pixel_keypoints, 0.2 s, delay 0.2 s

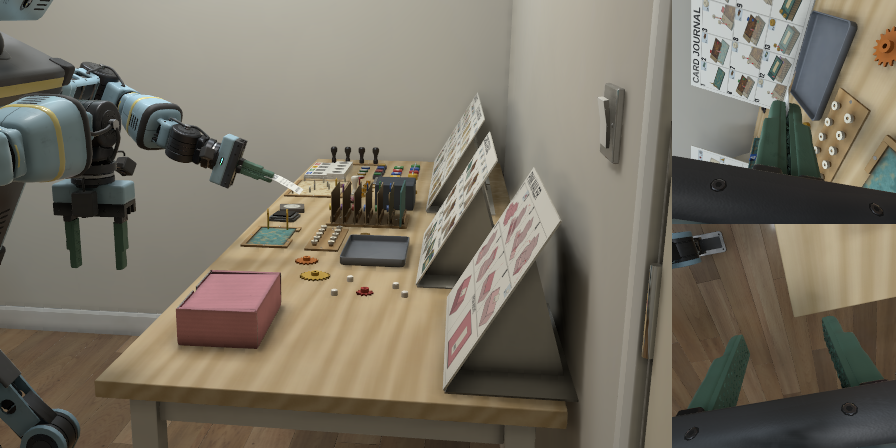R -363 55 1269, 0 97 23, 99 3 -13, 61. L -155 -109 1887, 93 36 -3, -34 90 26, 0. Base. Camera 533, 0 -97 -24

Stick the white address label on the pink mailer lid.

R258437500 L383399500430432500432423501 B498482500
